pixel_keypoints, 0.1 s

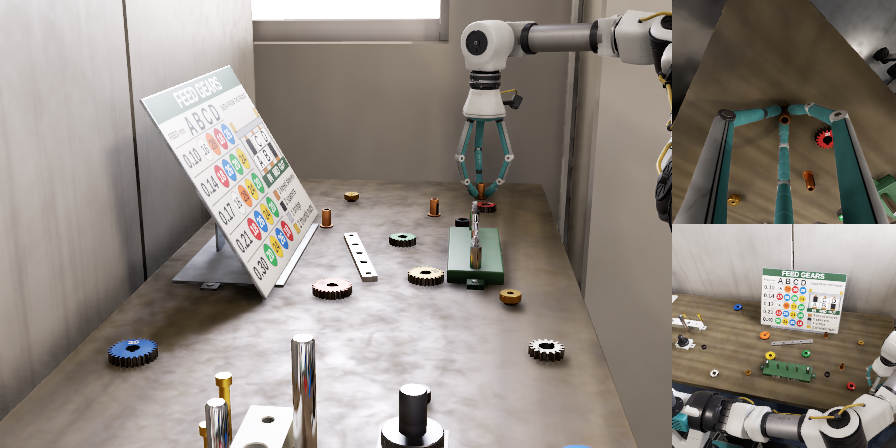R 289 -68 1697, 1 96 28, -1 28 -96, 13, tips 0 -12 200, 12 7 200, -12 7 200. Base. Camera 1324, -1 -96 -28

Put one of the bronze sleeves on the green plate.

R645359500641446496643450504t500512496i484491494m516491494 B500500500
